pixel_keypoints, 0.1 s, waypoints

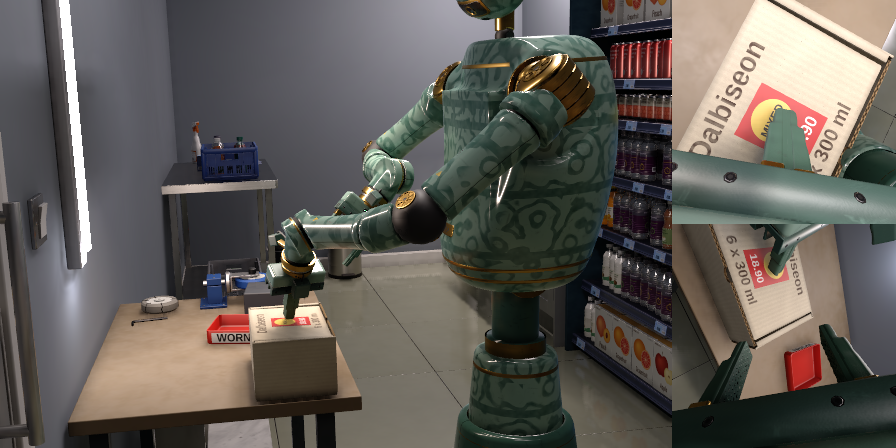R -4 56 1769, -63 77 -8, -75 -63 -17, 69. L -97 183 1692, -16 80 58, 92 -9 38, 0. Base. Camera 1417, -4 -98 -18

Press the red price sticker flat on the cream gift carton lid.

R531474500512556500482517500 L464543489465609491448612487 B500500500
